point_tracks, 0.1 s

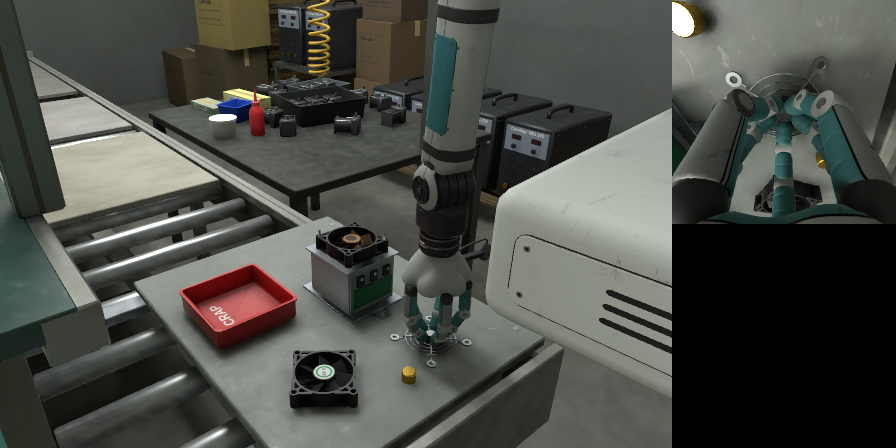R 156 171 872, 2 90 44, -44 40 -80, 17, tips 0 -15 147, 14 -4 146, 10 13 147, -11 14 148, -16 -5 148. Base. Camera 566, -1 -90 -44
0: (436.3, 264.4, 0.819)
1: (434.6, 322.1, 0.886)
2: (427.9, 334.7, 0.857)
3: (0.000, -0.015, 0.147)
4: (0.014, -0.004, 0.146)
5: (0.010, 0.013, 0.147)
6: (-0.011, 0.014, 0.148)
7: (-0.016, -0.005, 0.148)
base: (0.000, 0.000, 0.000)

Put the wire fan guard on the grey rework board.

0: (436.1, 260.7, 0.817)
1: (435.3, 317.2, 0.888)
2: (426.7, 333.2, 0.851)
3: (0.000, -0.022, 0.147)
4: (0.020, -0.007, 0.146)
5: (0.014, 0.018, 0.147)
6: (-0.015, 0.020, 0.147)
7: (-0.023, -0.007, 0.147)
